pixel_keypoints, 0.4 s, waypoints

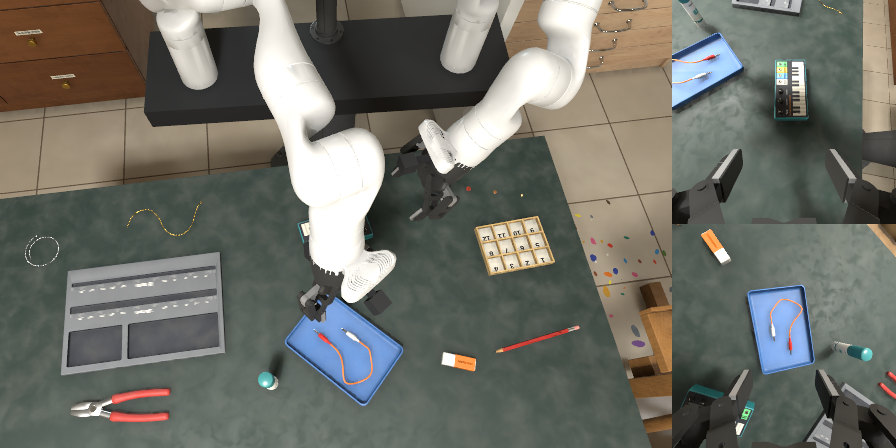R 1 120 783, 0 59 81, -71 56 -41, 68. L 132 -56 895, -49 46 74, -31 -89 35, 85. Camera 1744, 1 -37 -93

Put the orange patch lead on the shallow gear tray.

R500550497522579502476640493 L613399500
